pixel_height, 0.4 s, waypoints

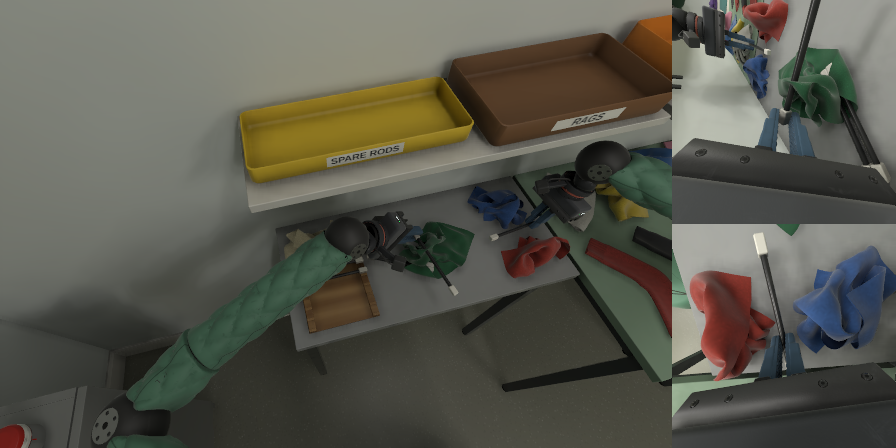R 492 703 433, -20 98 -7, -34 0 94, 7. L 167 653 373, 77 53 35, -49 85 -22, 15. Base. Camera 748, -2 85 52, 100 3 0

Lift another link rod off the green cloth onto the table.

R529224027500500500499 L413233095500500500492 B500500500
